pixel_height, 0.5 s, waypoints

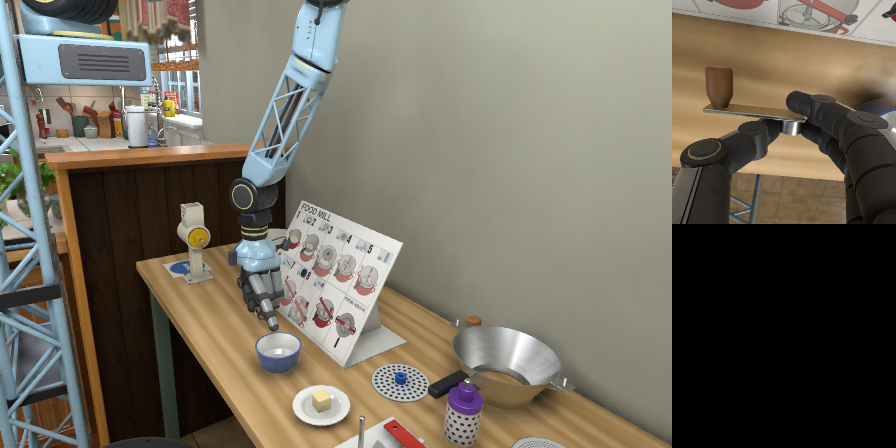R -176 516 946, 0 100 -3, 65 -2 -76, 19, tips 0 -16 176, 30 11 178, 0 27 180, -30 126 155. Camera 592, 1 30 95, 100 -3 0

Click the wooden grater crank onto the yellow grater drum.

R238273128501567499486t500512495i500500500m500483495r500500500
